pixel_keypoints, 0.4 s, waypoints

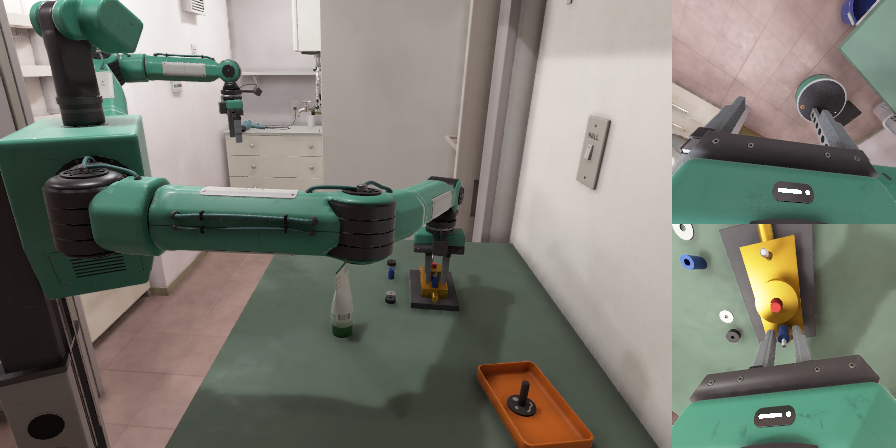R 236 128 989, 1 94 35, 99 4 -13, 25. L -342 -299 1421, 1 93 36, 38 33 -86, 110. Base. Camera 1546, -1 -93 -36

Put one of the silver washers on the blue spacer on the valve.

R602507499587576499609579498 L396313500403372500396364500 B500500500
